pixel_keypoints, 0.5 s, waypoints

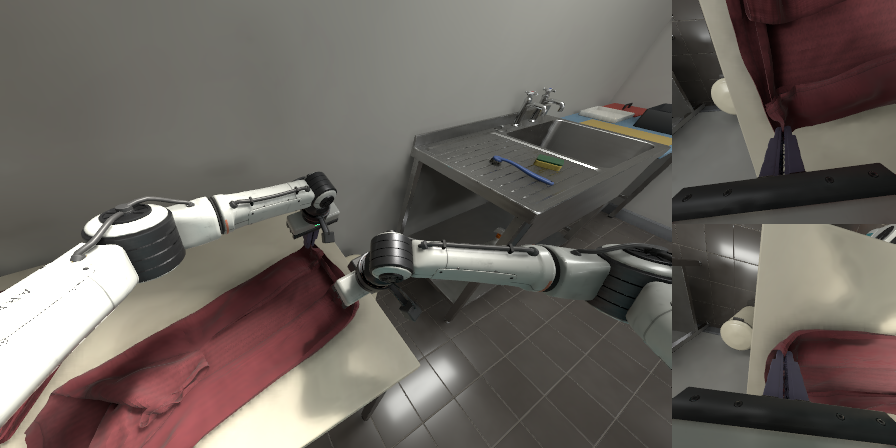R 36 179 557, -18 50 85, -84 36 -40, 4. L -84 58 694, -18 50 85, -85 36 -39, 4. Base. Head 0 42. Camera 560, 0 -74 -67

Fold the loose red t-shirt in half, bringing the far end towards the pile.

R522583429511603440505608445 L469490445461525450471519456 B500500500
